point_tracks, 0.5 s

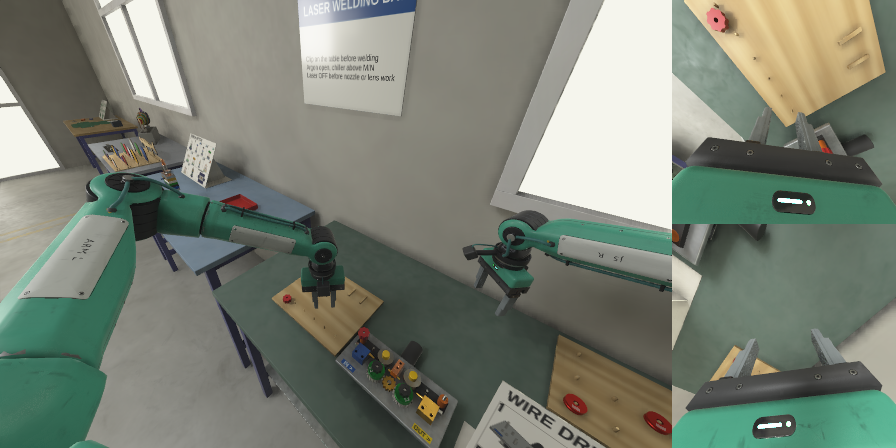R 394 187 620, 1 84 55, -11 -55 83, 78. L -33 225 690, 2 84 55, 100 -5 5, 36. Base. Camera 688, 0 -84 -55
0: (506.5, 260.7, 0.554)
1: (501.6, 312.1, 0.580)
2: (477.2, 281.5, 0.661)
10: (321.6, 271.0, 0.624)
11: (333.3, 301.1, 0.691)
12: (313.7, 302.4, 0.688)
base: (0.000, 0.000, 0.000)

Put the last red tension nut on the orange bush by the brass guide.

0: (506.4, 260.7, 0.555)
1: (501.5, 312.1, 0.580)
2: (477.1, 281.5, 0.661)
10: (298.2, 262.9, 0.675)
11: (310.6, 289.2, 0.750)
12: (293.0, 295.1, 0.732)
